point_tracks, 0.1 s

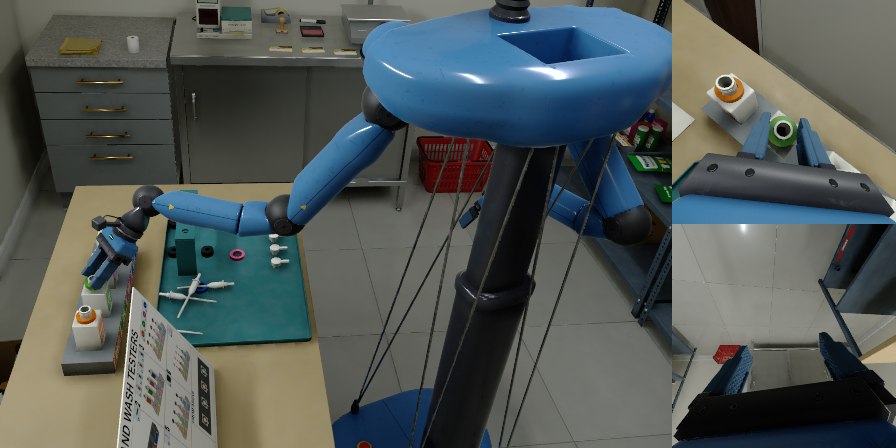R 407 -14 1846, -28 41 87, -90 20 -38, 94. L -567 124 1508, -60 80 5, -61 -50 62, 38. Base. Camera 1160, 7 -81 -58
0: (498.7, 199.5, 1.741)
1: (493.8, 214.0, 1.868)
2: (461.2, 221.9, 1.824)
10: (122.1, 235.3, 1.502)
11: (87.3, 269.5, 1.526)
12: (96.6, 283.2, 1.490)
base: (0.000, 0.000, 0.000)

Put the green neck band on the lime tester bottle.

10: (122.3, 236.8, 1.504)
11: (90.6, 275.3, 1.517)
12: (93.8, 280.0, 1.504)
